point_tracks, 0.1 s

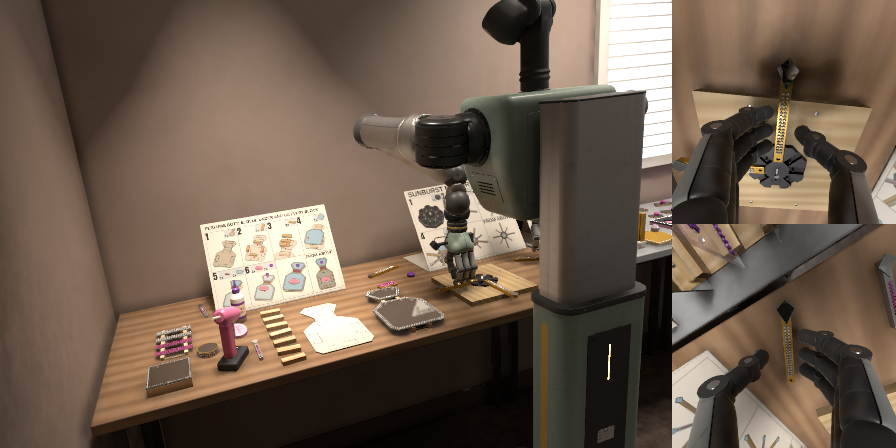R 705 70 1659, 10 96 25, -10 26 -96, 33, tips 0 -27 145, 23 25 147, 0 25 147, -23 25 147. L 376 161 1468, 8 97 24, -34 -20 92, 24, tips 0 22 144, 23 -20 147, 0 -20 146, -23 -20 146. Base. Camera 605, -10 -96 -25
0: (538.2, 209.7, 1.629)
1: (535.5, 241.0, 1.685)
2: (540.3, 245.5, 1.634)
3: (0.000, -0.027, 0.145)
4: (0.023, 0.025, 0.147)
5: (0.000, 0.025, 0.147)
6: (-0.023, 0.025, 0.147)
10: (456.4, 237.9, 1.439)
11: (453.2, 273.3, 1.488)
12: (461.4, 277.6, 1.447)
13: (0.000, 0.022, 0.144)
14: (0.023, -0.020, 0.147)
15: (0.000, -0.020, 0.146)
16: (-0.023, -0.020, 0.146)
base: (0.000, 0.000, 0.000)

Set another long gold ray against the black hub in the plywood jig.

0: (538.2, 209.7, 1.629)
1: (535.6, 241.0, 1.685)
2: (540.3, 245.5, 1.633)
3: (0.000, -0.026, 0.145)
10: (447.8, 230.6, 1.453)
11: (444.4, 265.8, 1.503)
12: (453.5, 270.0, 1.459)
13: (0.000, 0.024, 0.145)
14: (0.023, -0.022, 0.147)
15: (0.000, -0.022, 0.147)
16: (-0.023, -0.022, 0.147)
